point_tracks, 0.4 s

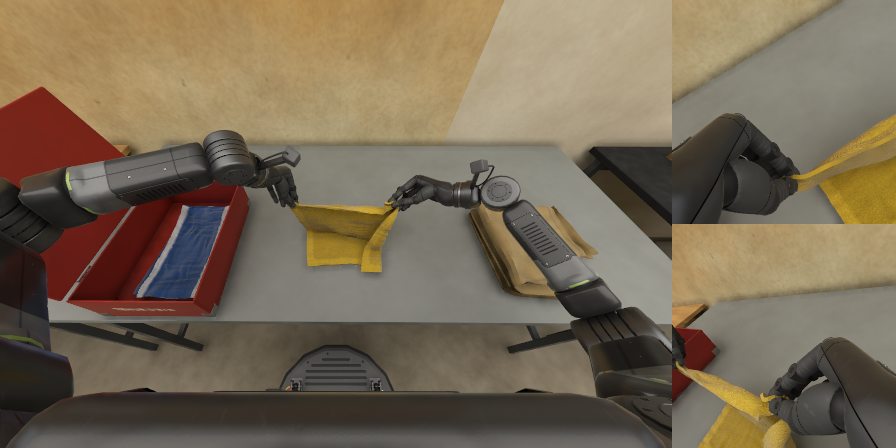R 157 -54 588, -83 49 28, -23 -75 62, 0, tips 18 45 124, 22 55 127, 7 54 126, -13 47 122, -28 49 109. L -114 -56 587, 23 68 69, -9 73 -68, 0, tips 15 -42 124, 21 -51 126, 4 -49 126, -13 -47 122, -28 -49 109. Base. Head 0 52. Camera 600, 0 -60 -80
0: (438.5, 177.6, 0.554)
1: (396.2, 205.1, 0.582)
2: (393.2, 199.8, 0.594)
3: (0.018, 0.045, 0.124)
4: (0.022, 0.055, 0.127)
5: (0.007, 0.054, 0.126)
6: (-0.013, 0.047, 0.122)
7: (-0.028, 0.049, 0.109)
10: (272.1, 161.7, 0.504)
11: (290.7, 204.1, 0.581)
12: (292.4, 199.1, 0.594)
13: (0.015, -0.042, 0.124)
14: (0.021, -0.051, 0.126)
15: (0.004, -0.049, 0.126)
16: (-0.013, -0.047, 0.122)
17: (-0.028, -0.049, 0.109)
base: (0.000, 0.000, 0.000)
head: (0.001, 0.900)

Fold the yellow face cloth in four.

0: (429.8, 175.6, 0.597)
1: (392.1, 202.9, 0.631)
2: (389.4, 198.2, 0.644)
3: (0.021, 0.082, 0.100)
4: (0.019, 0.027, 0.113)
5: (0.005, 0.040, 0.119)
6: (-0.013, 0.047, 0.121)
7: (-0.027, 0.049, 0.109)
10: (278.7, 162.0, 0.557)
11: (293.6, 202.1, 0.630)
12: (295.2, 197.8, 0.644)
13: (0.021, -0.082, 0.100)
14: (0.018, -0.027, 0.113)
15: (0.005, -0.037, 0.118)
head: (0.001, 0.898)
